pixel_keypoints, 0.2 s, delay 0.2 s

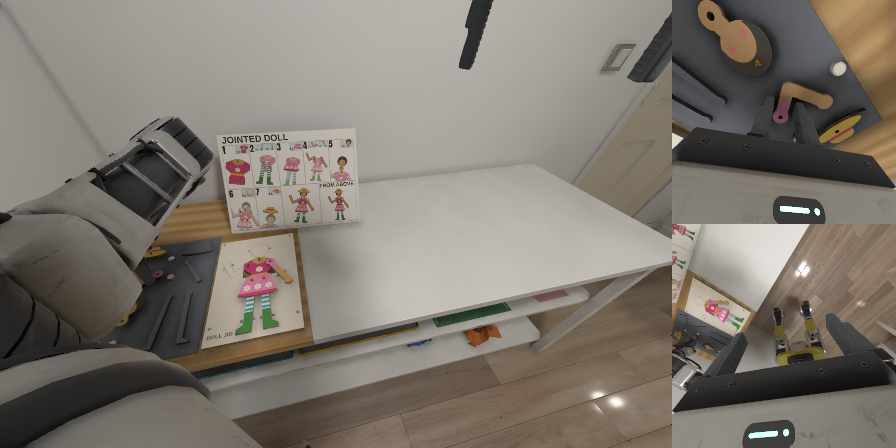R 174 -136 193, 0 76 65, 87 32 -37, 110. L -484 131 610, 0 76 66, -70 -47 53, 28. Base. Head 29 41. Camera 1309, 0 -76 -65

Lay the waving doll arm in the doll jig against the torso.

R855052500 L285529508310569507315585507 B500500500
